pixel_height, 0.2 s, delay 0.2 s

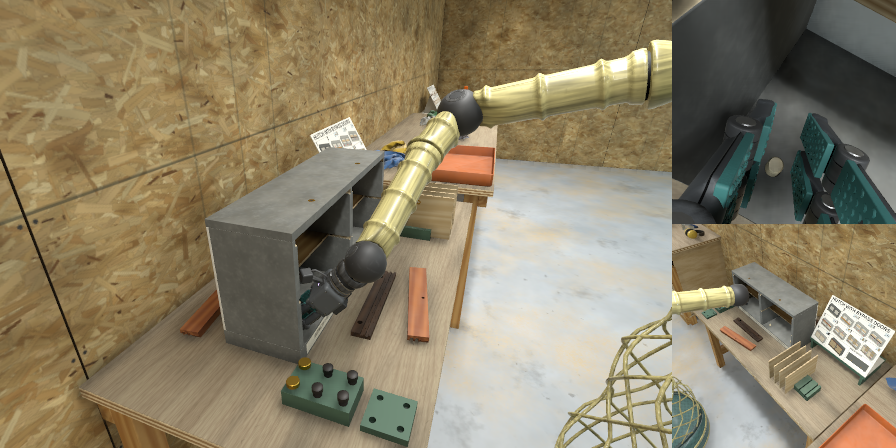R -106 562 700, -70 71 10, 12 -1 99, 24. Base. Camera 632, -1 42 91, 100 1 0

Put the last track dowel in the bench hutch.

R297314084499501500499 B500500500
